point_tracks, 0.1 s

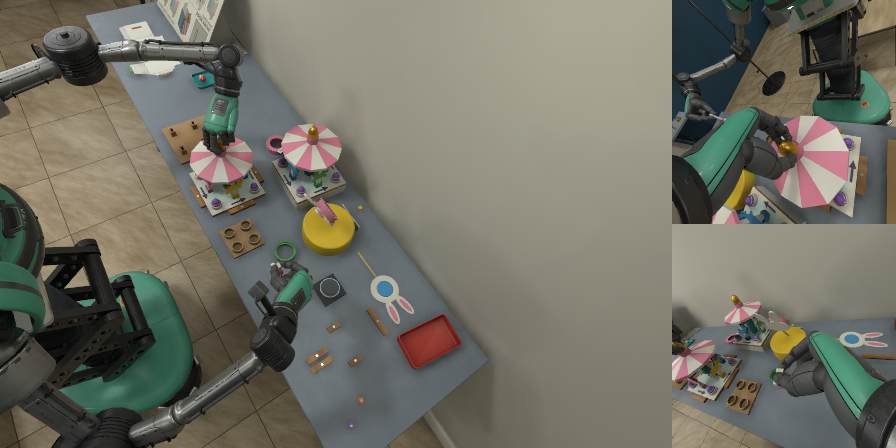R -126 96 812, -52 -31 80, 83 -42 38, 0, tips 15 39 124, 16 55 125, 6 45 62, -10 42 56, -22 42 51. L -306 -211 959, -13 49 86, 24 -83 51, 18, tips 18 -31 124, 24 -65 126, 6 -63 125, -10 -43 56, -22 -42 51. Base. Camera 950, 13 -49 -86
0: (302.3, 291.0, 0.716)
1: (274.1, 268.4, 0.808)
2: (282.1, 264.3, 0.816)
3: (0.015, 0.039, 0.124)
4: (0.016, 0.055, 0.125)
5: (0.006, 0.045, 0.062)
6: (-0.010, 0.042, 0.056)
7: (-0.022, 0.042, 0.051)
10: (211.0, 107.9, 0.855)
11: (221.4, 137.6, 0.968)
12: (215.5, 148.0, 0.949)
13: (0.018, -0.031, 0.124)
14: (0.024, -0.065, 0.126)
15: (0.006, -0.063, 0.125)
16: (-0.010, -0.043, 0.056)
17: (-0.022, -0.042, 0.051)
base: (0.000, 0.000, 0.000)

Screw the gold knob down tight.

0: (302.0, 290.8, 0.716)
1: (273.9, 268.3, 0.808)
2: (281.9, 264.1, 0.815)
3: (0.016, 0.050, 0.120)
4: (0.018, 0.045, 0.121)
6: (-0.010, 0.043, 0.056)
10: (210.8, 107.7, 0.856)
11: (220.0, 139.4, 0.965)
12: (215.9, 145.6, 0.954)
13: (0.010, -0.056, 0.114)
14: (0.022, -0.050, 0.121)
15: (0.005, -0.053, 0.120)
17: (-0.021, -0.042, 0.051)
